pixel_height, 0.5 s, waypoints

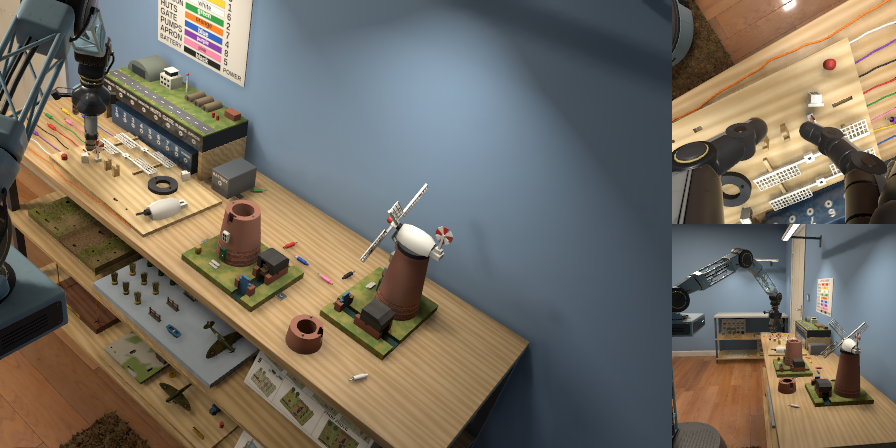R -551 976 1591, -10 100 2, -36 -5 93, 34, tips 0 -30 176, 30 125 157, 0 27 178, -30 125 157. Base. Camera 1106, 11 58 80, 98 -18 0

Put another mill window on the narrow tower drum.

R081147077501508503500t500500500i500500500m500500500r500500499
